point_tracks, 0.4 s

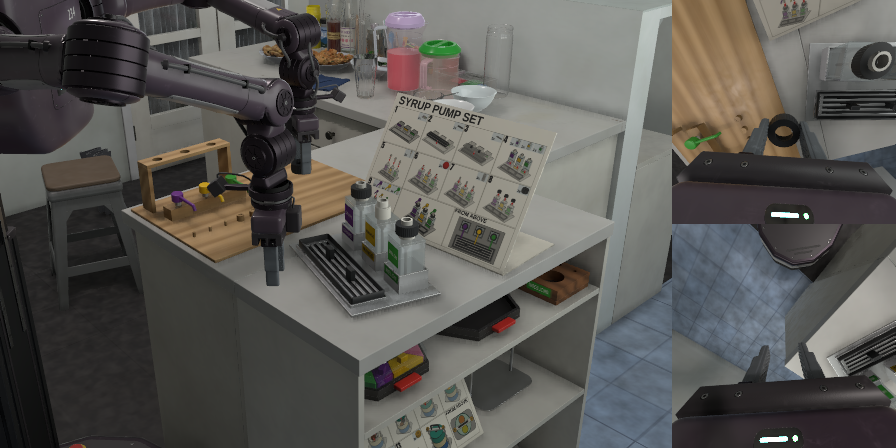R -99 76 1289, 2 90 43, 10 -43 90, 40. L -73 -129 1717, 1 90 43, 32 41 -86, 42. Base. Camera 783, -1 -90 -43
0: (270.6, 202.5, 1.238)
1: (271.2, 279.0, 1.262)
2: (277.4, 261.2, 1.316)
10: (299.7, 110.2, 1.665)
11: (305.5, 168.5, 1.690)
12: (297.5, 158.7, 1.744)
base: (0.000, 0.000, 0.000)

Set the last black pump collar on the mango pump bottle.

0: (271.4, 203.9, 1.236)
1: (271.9, 280.5, 1.260)
2: (278.1, 262.6, 1.314)
10: (300.3, 110.6, 1.662)
11: (305.3, 168.1, 1.692)
12: (298.6, 159.8, 1.737)
base: (0.034, -0.062, 0.108)
